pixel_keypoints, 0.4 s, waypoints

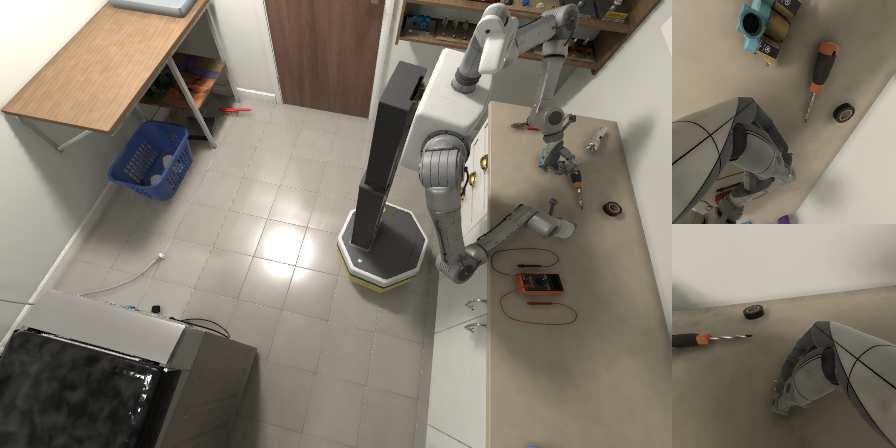R 885 -13 1220, 27 -22 94, 91 39 -17, 4, tips 17 36 122, 19 65 124, 7 47 80, -11 43 71. L 926 -201 1171, 51 77 -37, 1 -44 -90, 0, tips 18 -42 122, 19 -60 123, 7 -47 75, -11 -44 67. Base. Camera 1090, 1 -44 -90

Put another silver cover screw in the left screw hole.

R727505508712493507718496507 L712390500t500498499i500502499m500500501r500500500 B500500500
